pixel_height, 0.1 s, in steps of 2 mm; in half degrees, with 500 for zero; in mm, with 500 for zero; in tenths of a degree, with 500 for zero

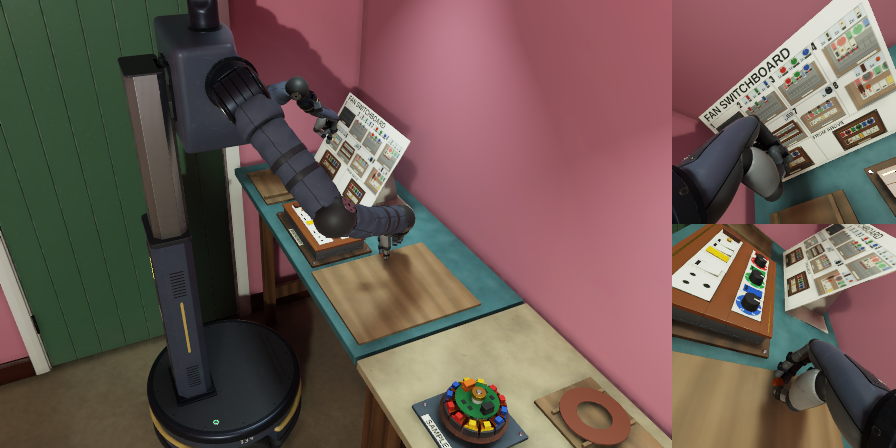R 176 1029 1337, 0 100 1, -5 0 100, 8, tips 15 35 124, 24 59 126, 6 57 125, -10 40 64, -21 39 58. L -1 866 1733, 0 100 0, -86 0 -51, 0, tips 21 -44 80, 18 -46 124, 6 -44 75, -10 -40 66, -22 -39 60. Base. Camera 1853, 2 57 82, 100 -3 0

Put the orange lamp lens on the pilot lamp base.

R384252412499500500492t502512496i498491497m500495498r500500497l501500497 L327139494t501499500i499498501m500500500r500500500l500500500 B500500500
